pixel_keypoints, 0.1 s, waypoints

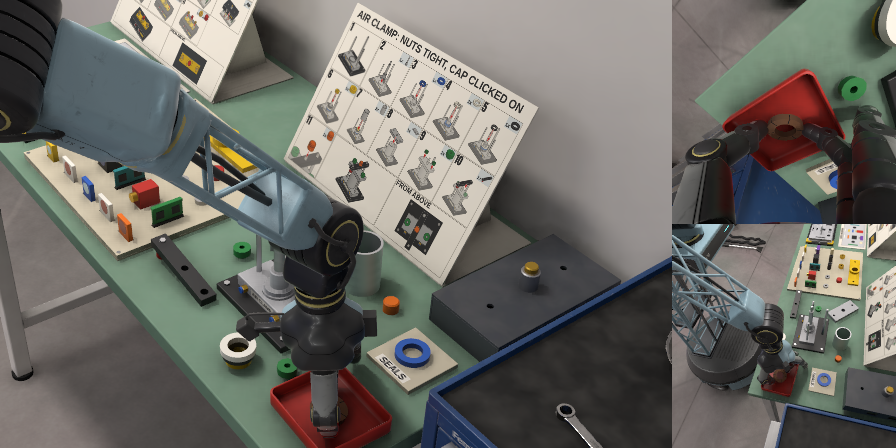R -9 230 1292, 5 80 59, 2 -59 80, 43, tips 0 -33 175, 30 102 174, 0 34 177, -30 95 176. Base. Camera 981, 4 -80 -60

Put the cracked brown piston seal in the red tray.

R486665500490789505492745496t500503500i500504498m500494499r500500500 B500500500
